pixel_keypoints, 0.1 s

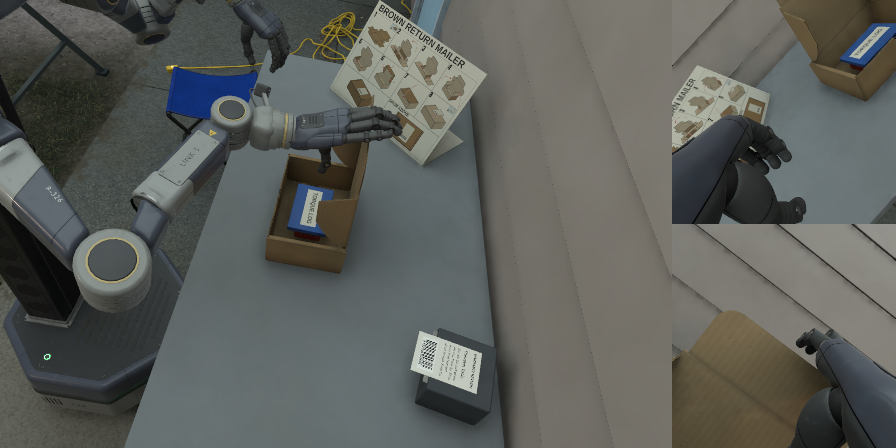R 47 -132 890, 64 45 62, 76 -43 -48, 96, tips 15 -37 106, 21 129 107, 4 130 108, -13 131 104, -31 125 84. L -169 -374 1144, -6 66 75, -92 -33 21, 40, tips 15 -19 124, 21 -74 126, 4 -75 125, -12 -75 122, -28 -77 109. Base. Camera 1663, 15 -61 -77

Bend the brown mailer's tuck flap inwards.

R479342515499421514548374515t500500501i500500500m500500500r500500500l500500500 L430183491420253491444264492t500500501i500500500m500500500r500500500l500500500 B500500500
